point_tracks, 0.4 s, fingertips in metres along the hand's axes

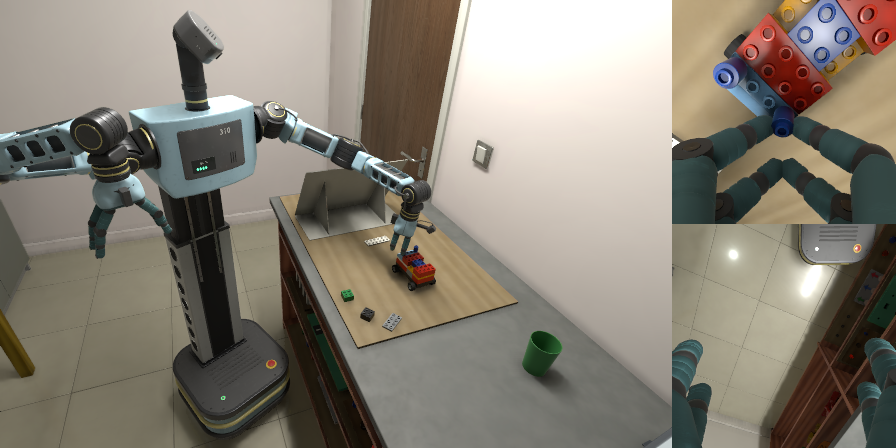R -420 23 774, -4 84 53, 72 -35 61, 112, tips 19 -66 131, 19 66 131, -19 66 131, -19 -66 131. L 208 80 1253, -14 78 61, -34 54 -77, 9, tips 18 12 130, 19 -14 130, -19 -6 130, -19 4 131. Base. Camera 1702, 4 -85 -53
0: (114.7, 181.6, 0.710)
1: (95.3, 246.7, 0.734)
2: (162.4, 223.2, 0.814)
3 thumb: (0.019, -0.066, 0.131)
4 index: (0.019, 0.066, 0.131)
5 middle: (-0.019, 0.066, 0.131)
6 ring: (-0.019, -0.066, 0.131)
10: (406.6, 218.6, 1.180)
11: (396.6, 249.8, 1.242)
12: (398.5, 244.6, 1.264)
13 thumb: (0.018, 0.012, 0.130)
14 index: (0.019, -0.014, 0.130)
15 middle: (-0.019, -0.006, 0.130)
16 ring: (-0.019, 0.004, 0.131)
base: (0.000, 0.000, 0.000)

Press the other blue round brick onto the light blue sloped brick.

0: (115.6, 181.8, 0.710)
1: (96.1, 246.9, 0.734)
2: (163.1, 223.3, 0.814)
10: (407.0, 218.7, 1.181)
11: (397.0, 248.9, 1.246)
12: (398.2, 245.4, 1.262)
13 thumb: (0.018, 0.001, 0.126)
14 index: (0.019, 0.005, 0.122)
15 middle: (-0.019, 0.011, 0.121)
16 ring: (-0.019, -0.014, 0.120)
